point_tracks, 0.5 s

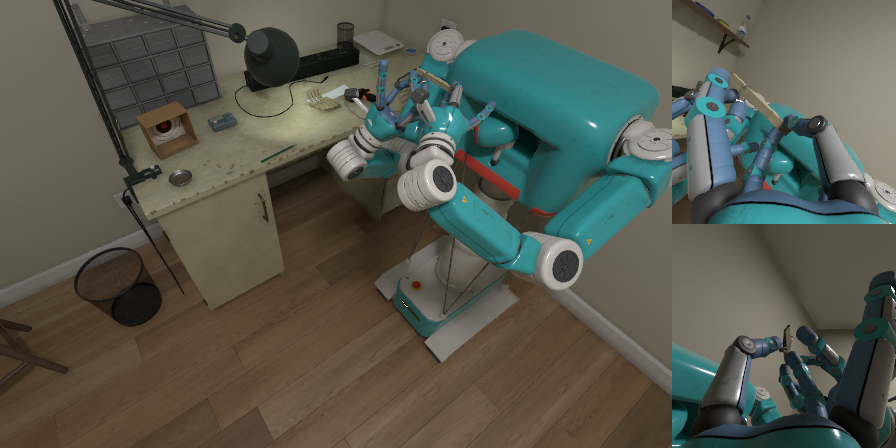R 158 -261 666, 63 -57 -52, 27 80 -54, 11, tips 0 -13 123, 95 0 109, 0 12 122, -95 0 110. L 210 -241 645, 32 -85 42, 16 -38 -91, 4, tips 0 8 123, 75 0 122, 0 -9 122, -76 0 122. Camera 1540, 1 -64 -77
0: (375.2, 129.4, 0.729)
1: (416.1, 79.0, 0.674)
2: (422.8, 88.7, 0.658)
3: (0.000, -0.013, 0.123)
4: (0.095, 0.000, 0.109)
5: (0.000, 0.012, 0.122)
6: (-0.095, 0.000, 0.110)
10: (437.5, 140.1, 0.595)
11: (454.0, 85.3, 0.634)
12: (447.9, 94.9, 0.656)
13: (0.000, 0.008, 0.123)
14: (0.075, 0.000, 0.122)
15: (0.000, -0.009, 0.122)
16: (-0.076, 0.000, 0.122)

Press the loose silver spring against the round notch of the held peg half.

0: (375.9, 128.4, 0.728)
1: (417.1, 78.1, 0.673)
2: (423.7, 87.9, 0.656)
3: (0.000, -0.013, 0.124)
4: (0.097, 0.000, 0.109)
5: (0.000, 0.013, 0.123)
6: (-0.097, 0.000, 0.107)
10: (437.4, 140.1, 0.595)
11: (453.4, 86.1, 0.636)
12: (448.3, 94.1, 0.654)
13: (0.000, -0.010, 0.111)
15: (0.000, 0.013, 0.106)
16: (-0.075, 0.000, 0.122)
